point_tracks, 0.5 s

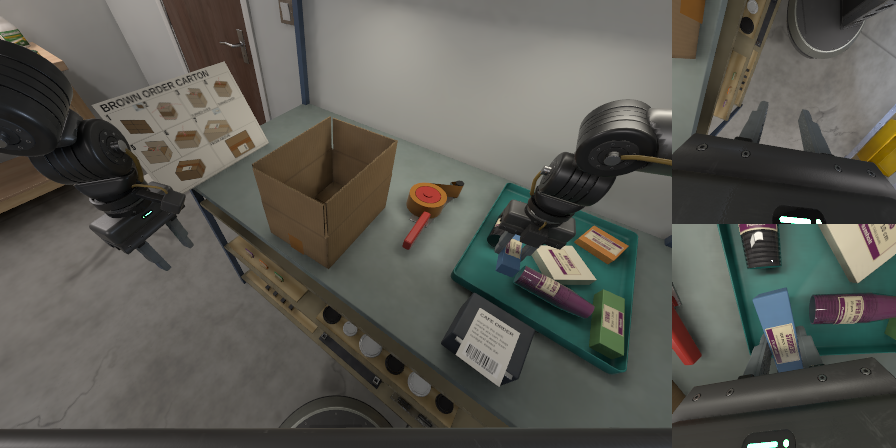R 391 62 580, 1 65 76, 87 37 -32, 34. L -297 52 475, 9 69 72, -42 69 -60, 44. Base. Head 0 49. Camera 1427, 0 -65 -76
0: (541.5, 214.5, 0.488)
1: (496.4, 245.7, 0.588)
2: (522.5, 255.4, 0.571)
10: (130.2, 203.2, 0.389)
11: (159.3, 265.0, 0.456)
12: (186.7, 239.0, 0.494)
base: (0.000, 0.000, 0.000)
head: (-0.001, 0.861)

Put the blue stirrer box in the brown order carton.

0: (530.7, 187.5, 0.475)
1: (488.3, 226.6, 0.570)
2: (510.2, 231.4, 0.561)
10: (130.4, 203.1, 0.389)
11: (159.5, 264.9, 0.456)
12: (186.9, 238.9, 0.494)
